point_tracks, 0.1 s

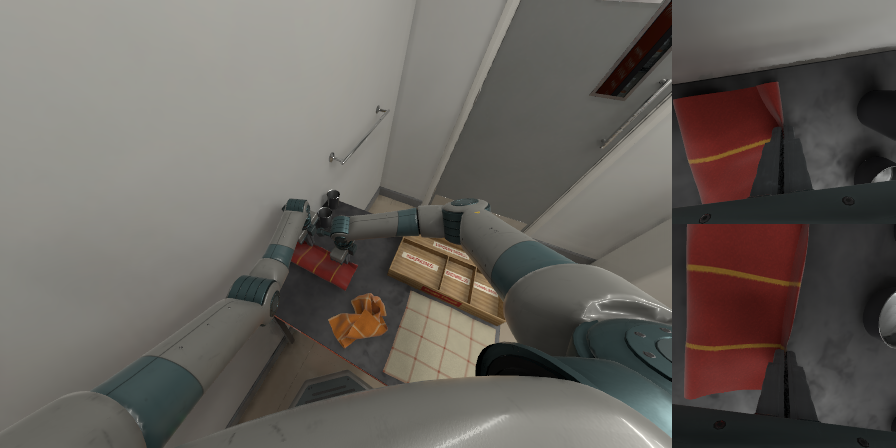R 41 149 929, 8 51 86, 48 -77 42, 2. L -111 81 984, 8 51 86, 48 -77 41, 2. Base. Head -12 50. Camera 1634, 0 -64 -77
0: (343.5, 246.8, 0.826)
1: (343.7, 261.2, 0.924)
2: (346.1, 256.7, 0.933)
10: (304.5, 228.2, 0.881)
11: (311.2, 239.4, 0.988)
12: (308.5, 243.5, 0.979)
base: (0.000, 0.000, 0.000)
head: (-0.209, 0.877)

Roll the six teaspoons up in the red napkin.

0: (343.5, 246.8, 0.826)
1: (343.8, 261.0, 0.925)
2: (346.1, 256.9, 0.933)
10: (304.4, 228.0, 0.881)
11: (311.3, 239.0, 0.989)
12: (308.3, 243.7, 0.979)
